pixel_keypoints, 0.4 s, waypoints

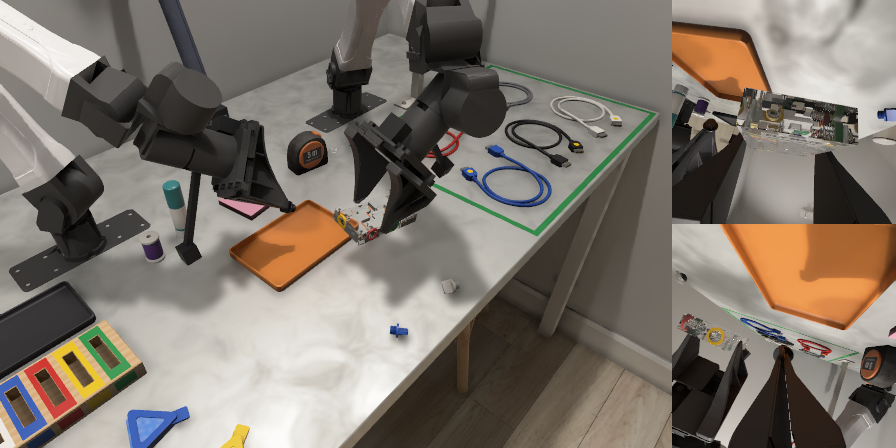R -79 -29 698, 78 16 61, -62 -1 79, 3. L 52 -16 682, -64 76 14, 56 58 -59, 60. Camera 513, -2 -76 -64

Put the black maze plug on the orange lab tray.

R385470530456508545450499537 L594414544562537545531499538
